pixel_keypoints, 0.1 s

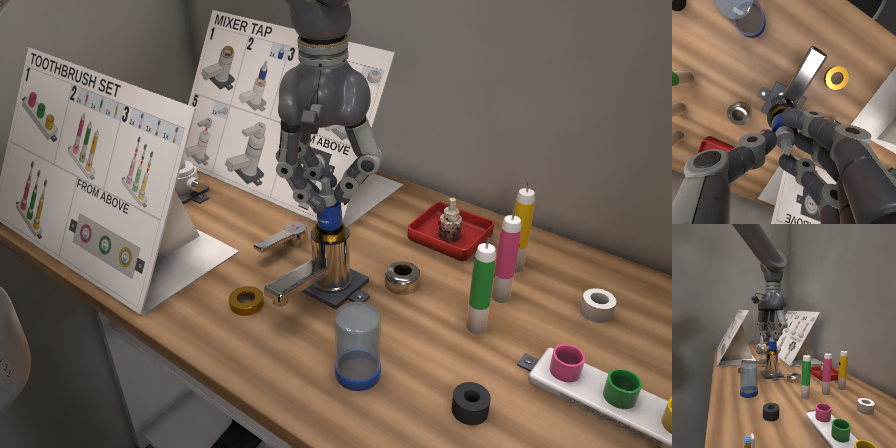R -11 -50 871, 2 83 56, -97 -11 20, 19, tips 0 -20 175, 30 6 177, 0 22 178, -30 5 177. Base. Camera 616, -2 -83 -56

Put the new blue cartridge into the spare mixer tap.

R488331506499455508482452504t500504499i500500500m500491497r500501500
